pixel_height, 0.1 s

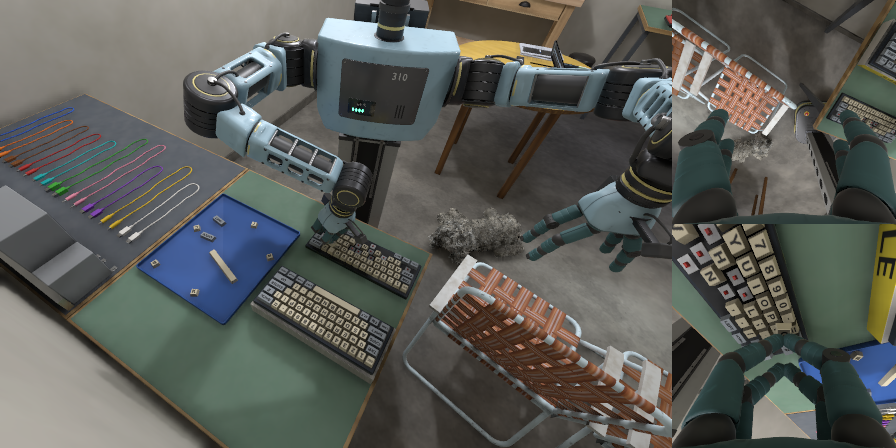R 16 613 479, -18 96 21, -76 0 -65, 0, tips 18 -7 130, 19 6 131, -19 5 130, -19 -5 130. L 415 391 286, 0 100 0, -99 0 13, 112, tips 19 66 131, 19 -66 131, -19 -66 131, -19 66 131. Base. Camera 688, 4 77 64, 100 -6 0

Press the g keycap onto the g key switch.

R355239075499473498500t500515492i500477486m500479487r500521487 L572250298500500500500 B500500500
